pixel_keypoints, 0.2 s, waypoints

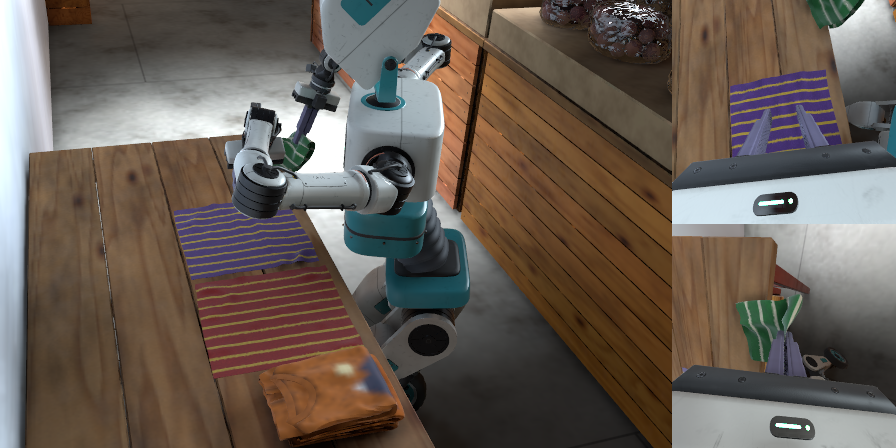R -111 -249 2295, -38 83 40, 87 18 46, 3. L -214 -95 1880, -21 47 86, 95 -12 30, 46. Base. Camera 1864, 6 -84 -53

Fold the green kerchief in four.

R477319500457372499466375501 L417400500
